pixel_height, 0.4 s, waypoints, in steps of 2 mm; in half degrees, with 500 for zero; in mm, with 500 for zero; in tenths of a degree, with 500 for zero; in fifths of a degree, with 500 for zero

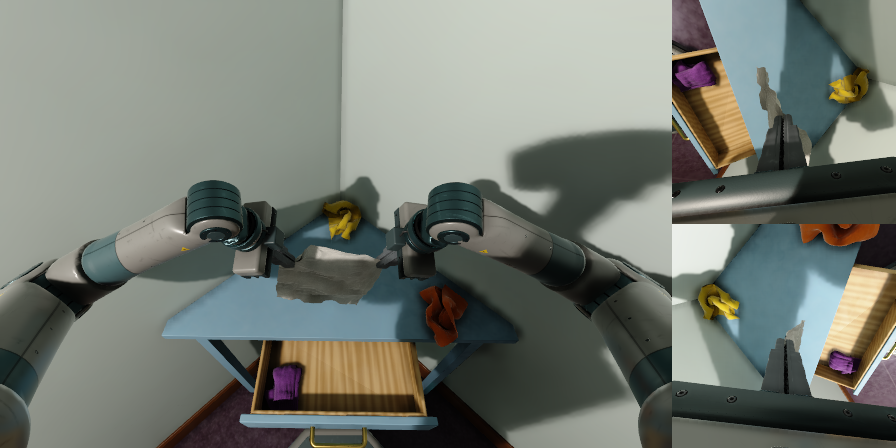R 104 530 354, -24 92 30, -1 31 -95, 2. L -106 531 356, 25 92 30, 2 -31 95, 2. Base. Head 0 49. Camera 1597, 0 75 66, 100 0 0

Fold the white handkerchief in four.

R382261533500500500502 L287260533500500500501 B500500500
